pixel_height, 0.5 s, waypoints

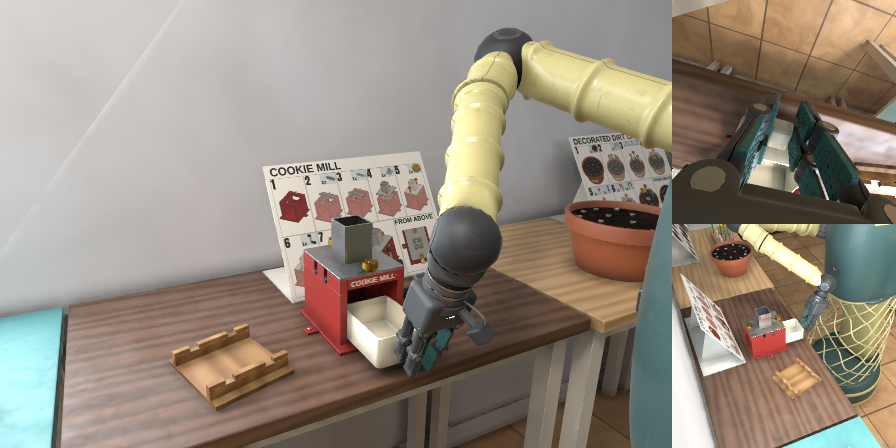R 121 421 662, -17 92 34, -90 -1 -44, 21. Base. Camera 469, 0 30 95, 100 1 0

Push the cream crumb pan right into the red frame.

R390333046500500500479 B500500500
